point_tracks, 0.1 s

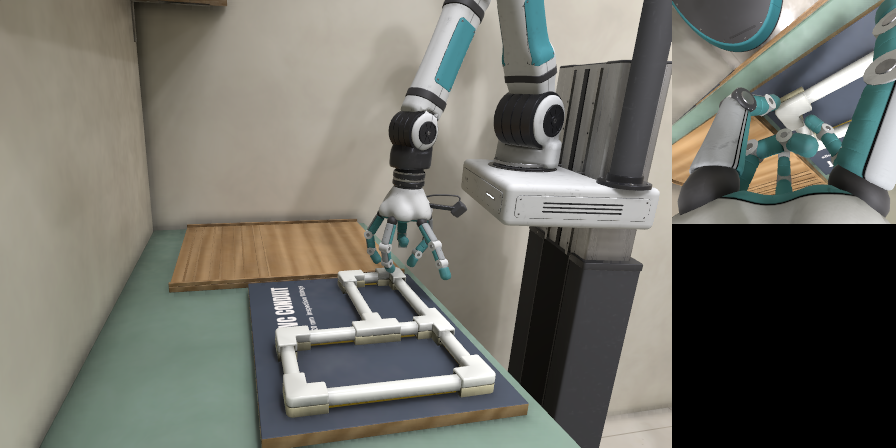R 128 72 901, -5 96 28, -97 3 -26, 54, tips 0 -21 146, 111 -36 130, 22 30 146, -28 38 147, 20 6 93. Base. Camera 387, 3 -96 -28
0: (405.6, 200.2, 0.868)
1: (417.4, 258.7, 0.911)
2: (382.5, 260.4, 0.892)
3: (0.000, -0.021, 0.146)
4: (0.111, -0.036, 0.130)
5: (0.022, 0.030, 0.146)
6: (-0.028, 0.038, 0.147)
7: (0.020, 0.006, 0.093)
base: (0.000, 0.000, 0.000)

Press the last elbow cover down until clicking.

0: (405.5, 199.4, 0.874)
1: (415.4, 255.8, 0.925)
2: (385.6, 261.2, 0.888)
4: (0.112, -0.037, 0.129)
5: (0.022, 0.029, 0.146)
6: (-0.028, 0.039, 0.147)
